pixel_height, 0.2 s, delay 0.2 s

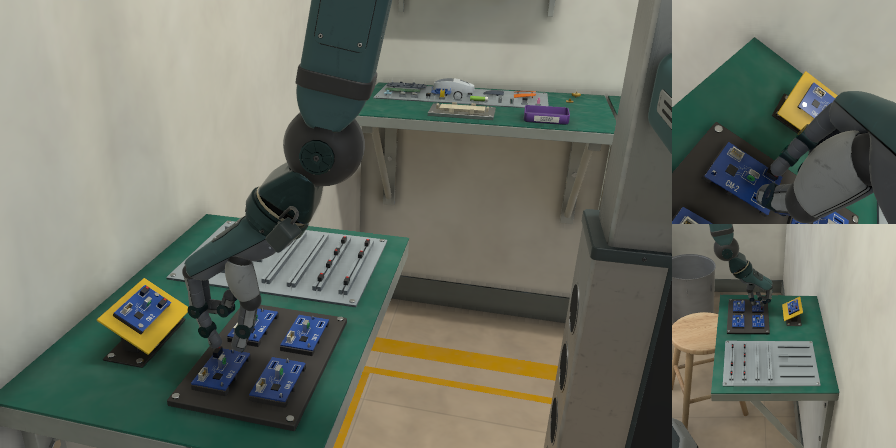R -117 389 570, 3 99 -13, -94 7 32, 4, tips 15 33 124, 15 60 126, 6 43 74. Base. Camera 427, 0 41 91, 100 0 0

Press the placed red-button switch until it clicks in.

R227339035500500500499t500499500i500501500m500500500 B500500500
